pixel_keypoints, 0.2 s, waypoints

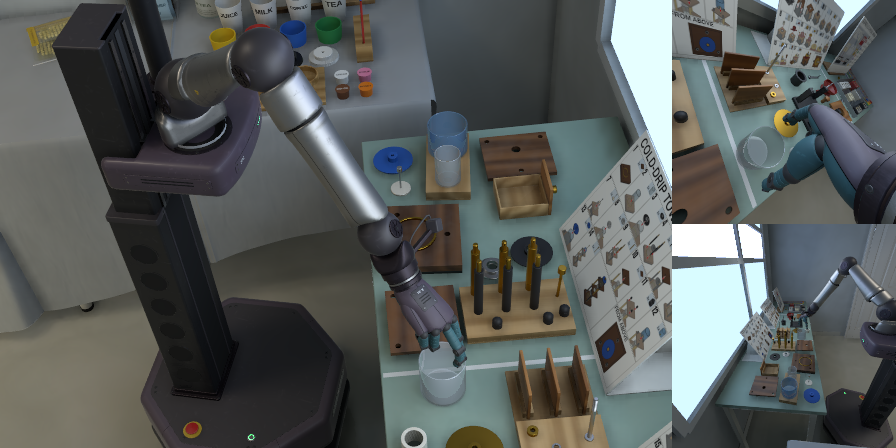R 179 206 1653, 10 69 72, 66 50 -56, 96, tips 15 -11 123, 23 102 125, 6 105 125, -10 40 66, -21 39 59. Base. Camera 1490, -10 -69 -72

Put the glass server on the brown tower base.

R605627510584660510629718509t500500500i500502500m500500500r500500500l500500500
